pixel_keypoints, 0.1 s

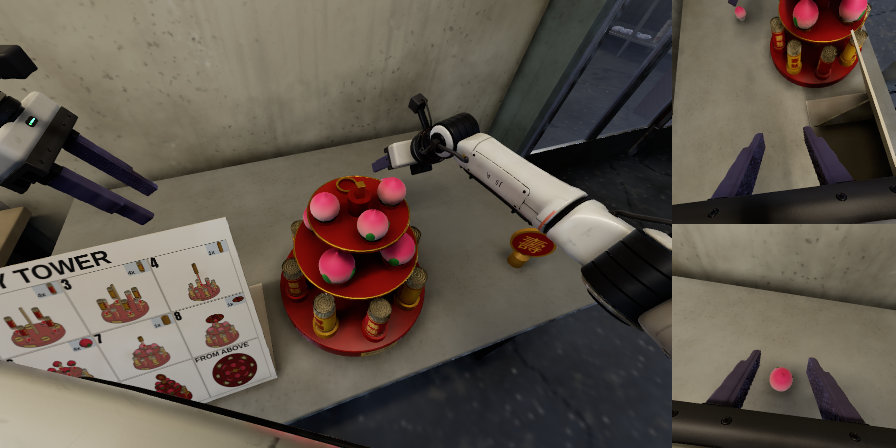R 140 -156 712, -23 -3 97, 95 -24 21, 68. L -309 -37 440, 44 46 77, 31 73 -61, 57. Base. Head 12 50. Camera 542, 0 -64 -77

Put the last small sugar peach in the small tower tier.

R573401515536419514566409512 L217390500 B500500500
